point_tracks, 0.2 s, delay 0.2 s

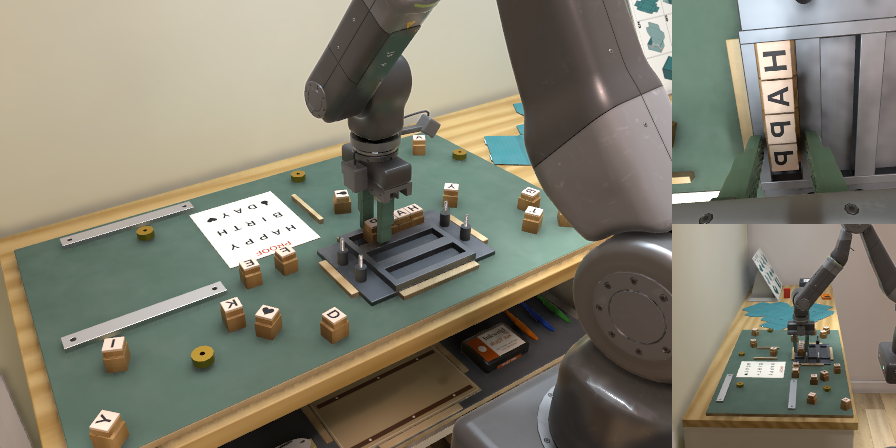R 59 4 915, 3 85 53, 52 44 -73, 35. Base. Camera 528, -3 -85 -52
0: (374.5, 152.8, 0.852)
1: (364.1, 217.9, 0.936)
2: (385.1, 234.2, 0.895)
base: (0.000, 0.000, 0.000)

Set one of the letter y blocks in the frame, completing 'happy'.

0: (380.9, 120.9, 0.836)
1: (366.0, 190.1, 0.919)
2: (395.2, 205.4, 0.878)
